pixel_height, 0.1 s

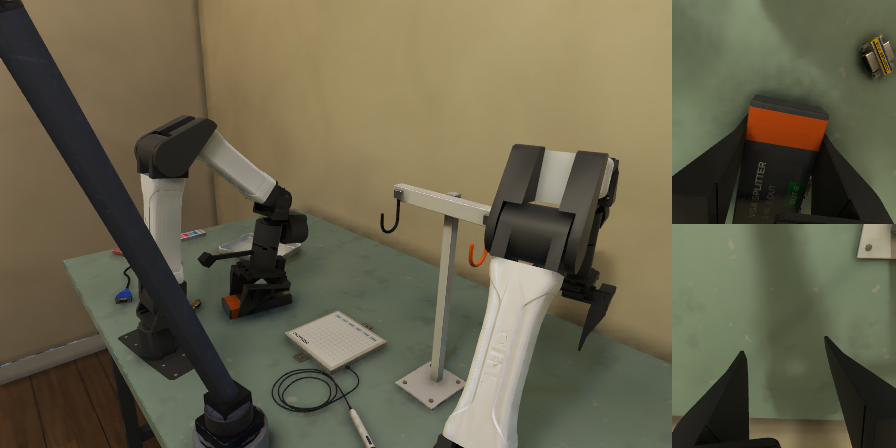R 340 389 591, -1 100 -4, -78 2 62, 75. L -216 491 852, -19 98 -10, -50 -1 86, 62. Camera 506, 0 33 94, 100 0 0

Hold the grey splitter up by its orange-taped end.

R552333117 L235304018500500500490
